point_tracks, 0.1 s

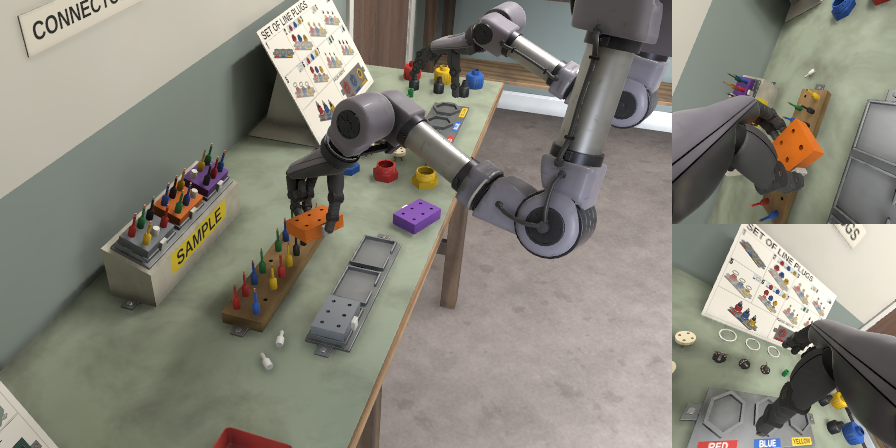R 233 -336 1643, -19 73 65, -74 -54 40, 96, tips 15 -12 123, 26 105 124, 5 106 125, -16 106 122, -40 102 103. L -35 -11 1206, -11 94 33, 62 32 -71, 57, tips 15 -9 124, 24 -81 126, 5 -81 125, -12 -43 56, -28 -40 51. Base. Camera 786, 0 -83 -56
0: (449.4, 33.5, 1.565)
1: (454.4, 91.6, 1.621)
2: (414.9, 68.9, 1.666)
3: (0.015, -0.012, 0.123)
4: (0.026, 0.105, 0.124)
5: (0.005, 0.106, 0.125)
6: (-0.016, 0.106, 0.122)
7: (-0.040, 0.102, 0.103)
10: (322.0, 149.0, 1.166)
11: (328.5, 224.0, 1.178)
12: (301.8, 209.8, 1.233)
13: (0.015, -0.009, 0.124)
14: (0.024, -0.081, 0.126)
15: (0.005, -0.081, 0.125)
16: (-0.012, -0.043, 0.056)
17: (-0.028, -0.040, 0.051)
base: (0.000, 0.000, 0.000)

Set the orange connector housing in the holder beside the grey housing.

0: (449.4, 33.5, 1.565)
1: (454.4, 91.6, 1.621)
2: (414.9, 68.8, 1.666)
10: (343.2, 153.8, 1.147)
11: (351.9, 227.5, 1.170)
12: (322.9, 217.8, 1.204)
13: (0.018, -0.043, 0.117)
14: (0.023, -0.064, 0.123)
15: (0.005, -0.064, 0.121)
17: (-0.027, -0.040, 0.051)
